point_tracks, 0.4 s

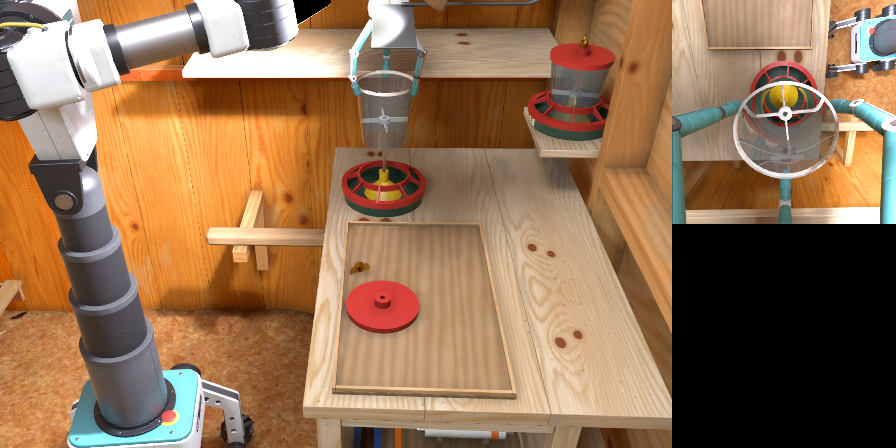R 106 -291 1415, 1 82 57, -83 -31 46, 117, tips 0 -63 199, 57 34 200, -55 34 200. Base. Camera 840, -2 -82 -57
0: (387.3, 27.4, 1.347)
1: (414.4, 91.1, 1.384)
2: (357.9, 77.1, 1.447)
3: (0.000, -0.063, 0.199)
4: (0.057, 0.034, 0.200)
5: (-0.055, 0.034, 0.200)
base: (0.000, 0.000, 0.000)

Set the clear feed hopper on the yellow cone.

0: (387.1, 31.9, 1.352)
1: (410.9, 94.4, 1.393)
2: (360.8, 81.8, 1.449)
3: (0.001, -0.050, 0.199)
4: (0.037, 0.024, 0.200)
5: (-0.034, 0.024, 0.199)
